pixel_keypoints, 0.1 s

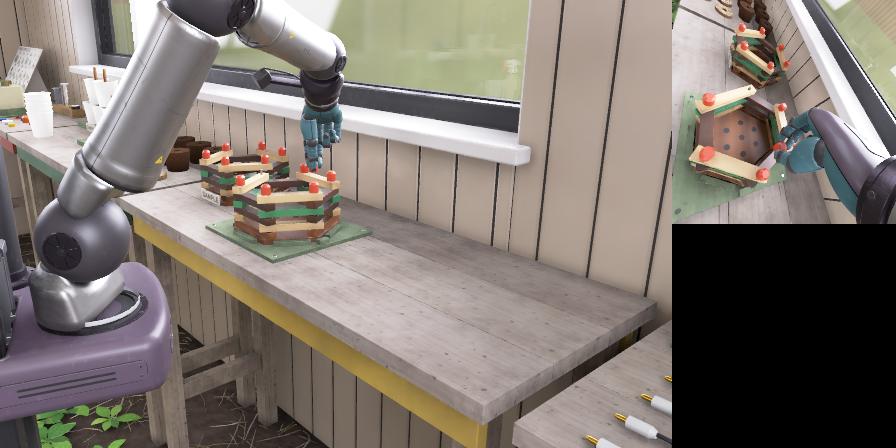R -43 -117 1193, 0 94 34, -6 -33 94, 9, tips 16 39 124, 22 65 126, 4 62 125, -10 40 66, -22 39 60. Base. Camera 422, -1 -95 -32

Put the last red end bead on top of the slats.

R451309534453402538452399530t500514495i499493498m501494497r500501500l500500500 B500500500
